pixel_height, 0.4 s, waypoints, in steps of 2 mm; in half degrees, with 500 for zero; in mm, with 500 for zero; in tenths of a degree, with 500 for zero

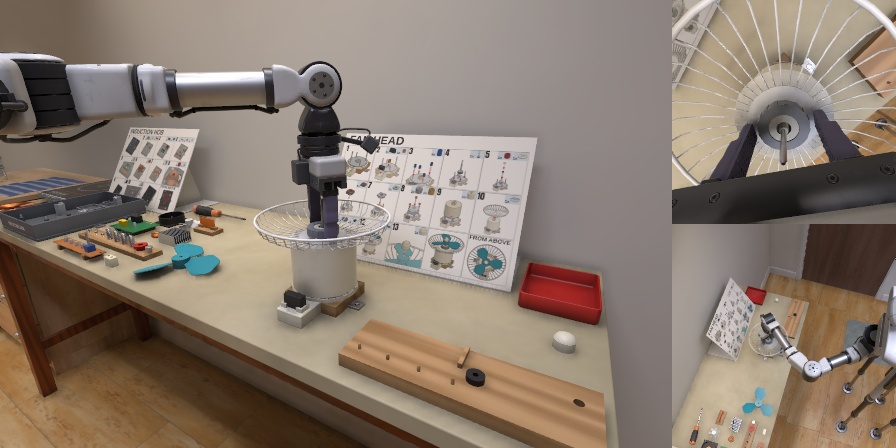R -28 200 593, 0 100 1, 37 1 -93, 65. Base. Camera 1140, -1 32 95, 100 3 0

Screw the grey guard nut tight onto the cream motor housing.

R322224470500402500500 B500500500
